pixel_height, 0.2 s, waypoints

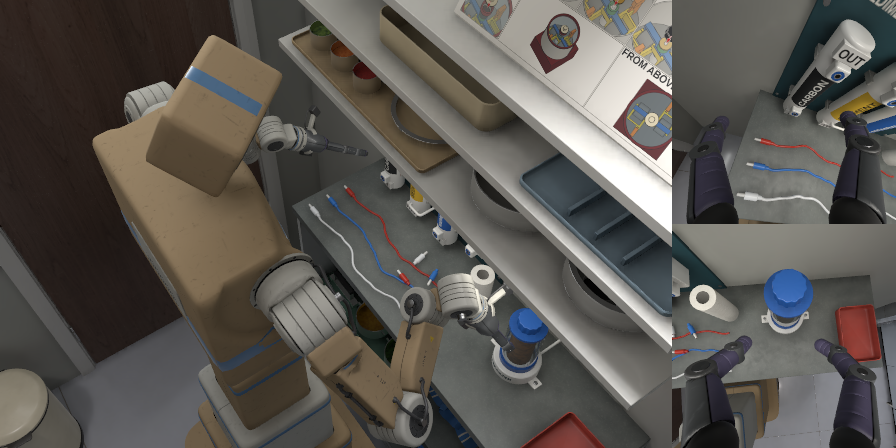R 274 1323 718, 43 88 21, 43 0 -90, 74, tips 0 -46 146, 0 44 147. L -39 1369 1275, 69 61 38, 67 -36 -64, 126, tips 0 75 146, 0 -74 147. Base. Camera 1556, -3 80 60, 100 4 0

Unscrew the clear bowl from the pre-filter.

R511323221495501510490t500505500i500495500 L341146187500500500500 B500500500
